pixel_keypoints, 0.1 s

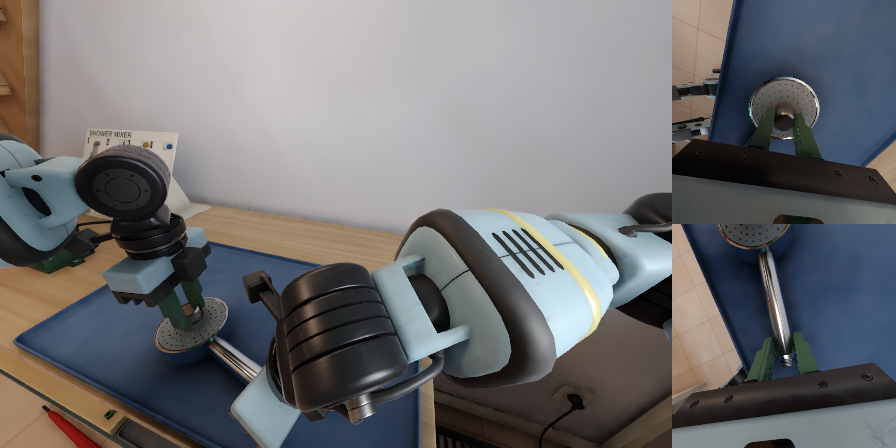R -80 208 285, -39 65 65, 52 -42 74, 27. L -229 135 347, 0 88 47, 12 -47 87, 26. Base. Camera 347, 0 -88 -48

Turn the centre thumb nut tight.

R464705502431752538442730468 L324533498358622463346635537 B500500500
